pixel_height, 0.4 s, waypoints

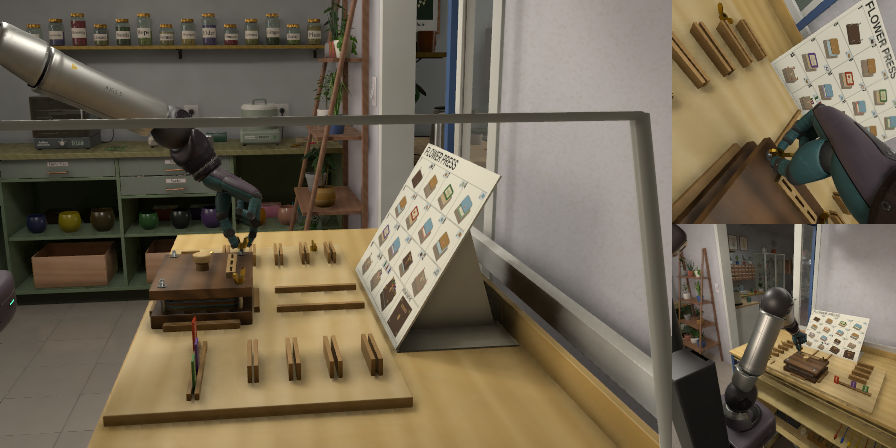R -175 320 1244, 6 97 -23, 94 3 34, 3, tips 16 35 124, 16 59 125, 7 45 63, -10 43 56, -22 41 51. Base. Camera 427, 0 23 97, 100 1 0

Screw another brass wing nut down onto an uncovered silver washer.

R241241104500500500498t500514496i502487496m500499500r500500500l500500500
